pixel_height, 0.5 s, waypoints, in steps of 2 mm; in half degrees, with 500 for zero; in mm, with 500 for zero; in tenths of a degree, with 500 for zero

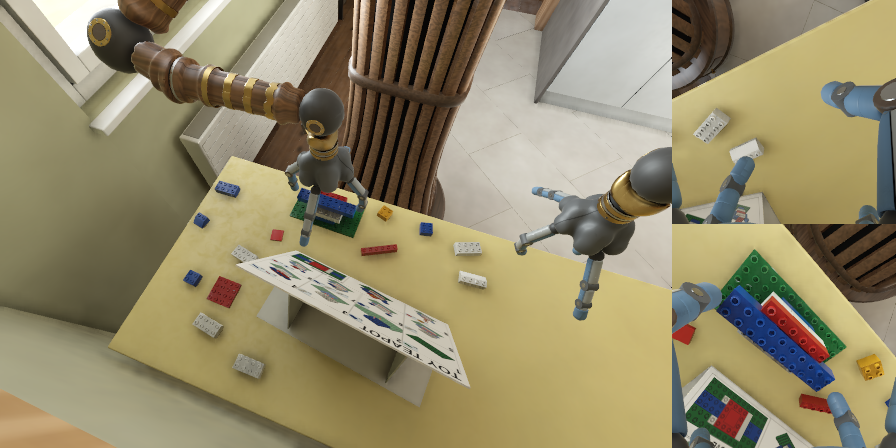R -27 703 441, 0 100 0, 93 0 -36, 161, tips 0 -91 179, 147 0 157, 0 90 179, -145 0 158. L 482 666 275, 0 100 0, 100 0 0, 106, tips 0 62 179, 146 0 158, 0 -63 179, -146 0 157. Base. Camera 1493, 0 89 46, 100 0 0

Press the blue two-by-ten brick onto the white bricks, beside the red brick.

R325195395501500500468t500514500i499500501m500479500r499500500 L551249414500500500499t500500500i500500500m500500500r500500500 B500500500
